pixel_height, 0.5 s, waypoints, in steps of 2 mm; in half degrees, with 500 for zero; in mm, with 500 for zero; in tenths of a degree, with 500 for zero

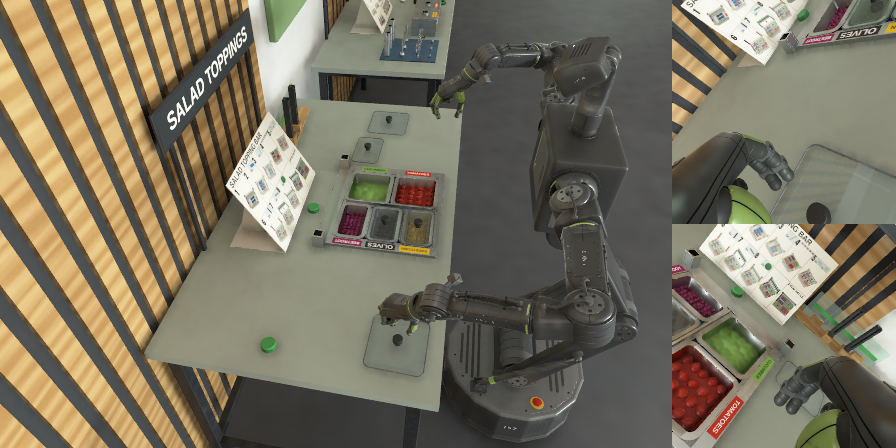R 333 918 1500, -1 100 0, -100 -1 7, 46, tips 14 16 125, 24 77 125, 7 77 125, -10 40 66, -21 39 59. L 110 1078 765, -1 100 -1, 72 0 -70, 46, tips 15 -16 124, 24 -77 125, 6 -77 125, -10 -40 66, -21 -39 59. Base. Camera 2019, -3 68 73, 100 5 0

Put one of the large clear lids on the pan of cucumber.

R447113550500500500499t500500500i500500500m500501500r500500500l500499499 L398328459499500499495t501494500i499502500m500503500r500500499l500500500 B500500500
